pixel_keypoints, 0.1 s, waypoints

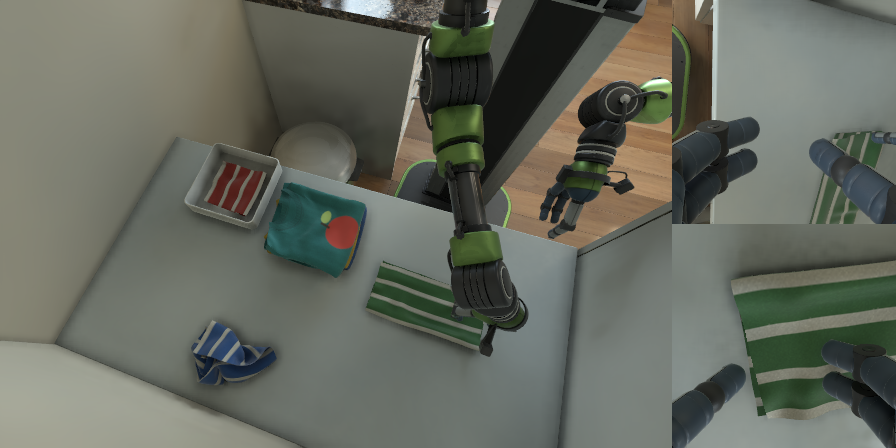R 299 200 755, 2 36 93, -93 -33 15, 49, tips 0 -34 146, 12 32 147, -12 33 147. L 449 -1 736, -8 72 69, -28 65 -70, 33, tips 0 25 146, 12 -24 147, -12 -25 147. Base. Camera 831, -5 -37 -93

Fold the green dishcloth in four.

R657632538653652532619633532t500500500i500499500m500499500 L746427500t500500500i500501500m500500500 B500500500
